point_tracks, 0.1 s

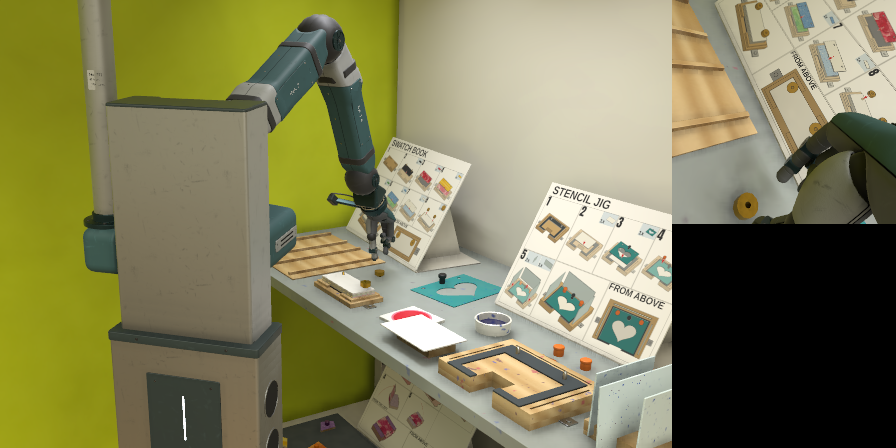R 108 68 2046, 0 96 27, 55 -22 81, 23, tips 15 21 124, 15 74 126, 6 43 74. Base. Camera 683, 0 -96 -27
0: (380.1, 203.4, 2.014)
1: (374.8, 253.3, 2.029)
2: (383.7, 248.9, 2.063)
3: (0.015, 0.021, 0.124)
4: (0.015, 0.074, 0.126)
5: (0.006, 0.043, 0.074)
base: (0.000, 0.000, 0.000)

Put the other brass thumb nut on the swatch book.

0: (379.7, 213.1, 2.024)
1: (374.6, 262.7, 2.040)
2: (383.3, 258.1, 2.074)
5: (0.006, 0.044, 0.074)
